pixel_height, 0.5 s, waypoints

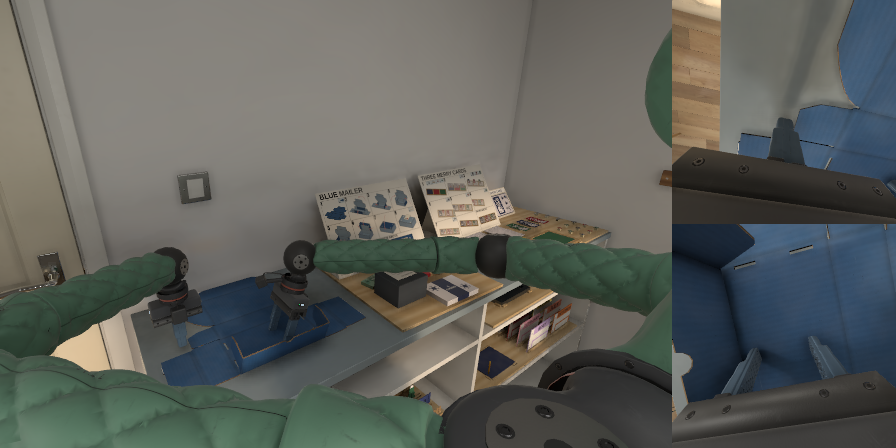R -150 587 786, -28 94 -20, -57 0 82, 67. L -391 583 753, 0 100 0, 82 0 57, 0. Base. Camera 604, 0 34 94, 100 1 0

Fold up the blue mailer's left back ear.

R279336006500500500501 L185342009
